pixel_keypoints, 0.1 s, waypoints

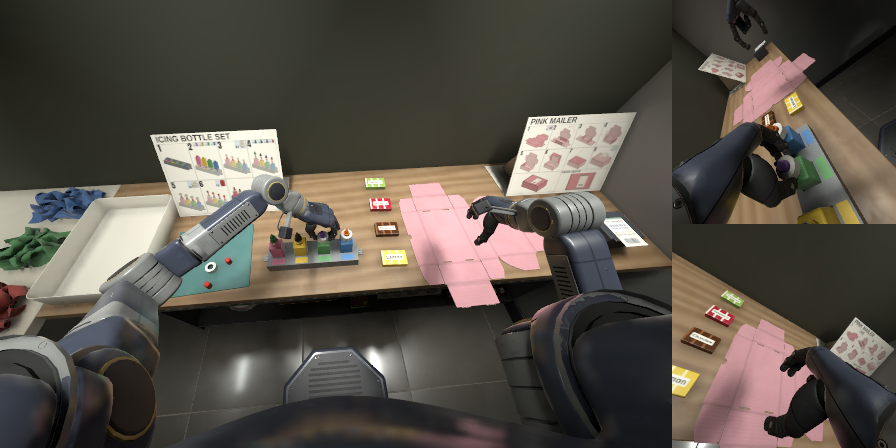R 372 10 596, 0 57 82, 18 -81 56, 68, tips 15 5 125, 24 88 125, 6 89 125, -10 41 66, -21 39 60. L -41 37 693, -1 57 82, -99 11 -8, 27, tips 15 -25 124, 24 -67 125, 6 -66 125, -10 -42 56, -22 -42 51. Base. Camera 710, 0 -57 -82

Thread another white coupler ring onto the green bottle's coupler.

R665458501641527496635483504t500500500i500500500m500500500r500500500l500500500 L484482505480517508491518500t502475492i498513496m500510496r500501500l500500500 B500499501
